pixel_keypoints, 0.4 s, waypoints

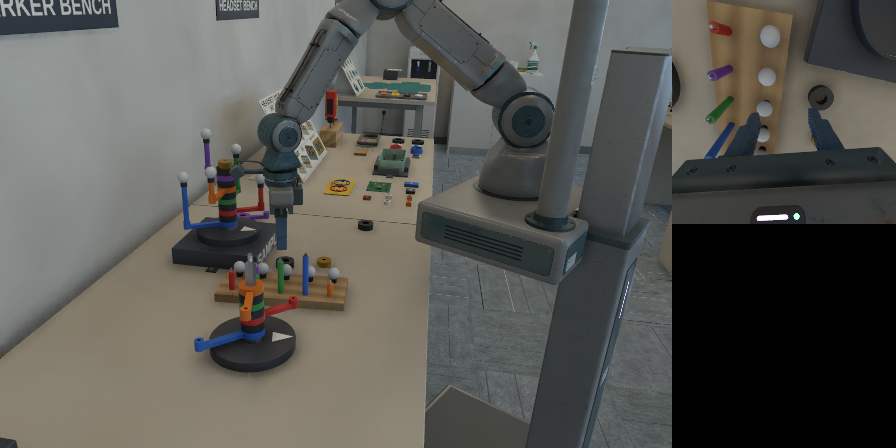R -116 29 1157, -2 93 37, -12 -37 92, 57. Base. Camera 563, 3 -93 -37

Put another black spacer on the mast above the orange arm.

R450456571444542569455520568 B500500500
